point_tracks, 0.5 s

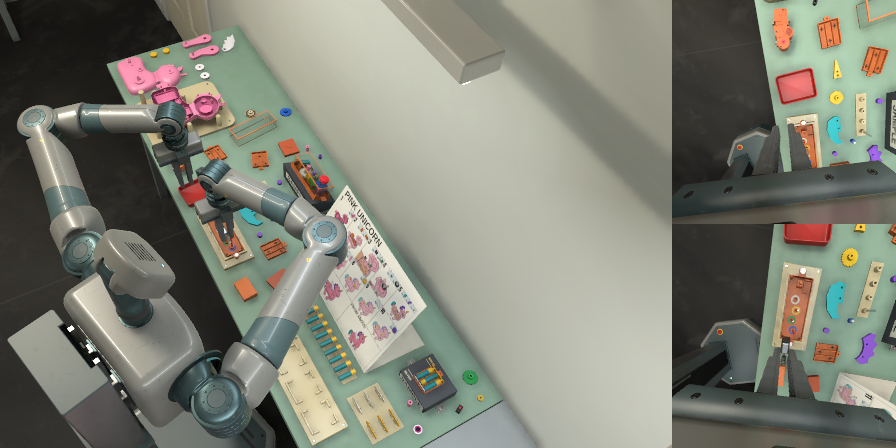R -311 30 1782, -4 58 82, 87 -38 31, 14. L -443 -127 1851, -5 57 82, 88 -37 31, 15. Base. Camera 2421, 4 -58 -81
0: (220.8, 208.6, 1.684)
1: (219.8, 236.0, 1.777)
2: (230.8, 231.5, 1.787)
10: (178.3, 152.9, 1.752)
11: (190.5, 177.9, 1.856)
12: (179.1, 182.1, 1.845)
base: (0.000, 0.000, 0.000)

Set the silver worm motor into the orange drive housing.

0: (220.4, 207.2, 1.690)
1: (221.7, 234.0, 1.784)
2: (228.2, 231.3, 1.791)
10: (178.2, 152.1, 1.759)
11: (190.4, 177.2, 1.863)
12: (179.0, 181.4, 1.852)
base: (0.054, 0.091, -0.006)
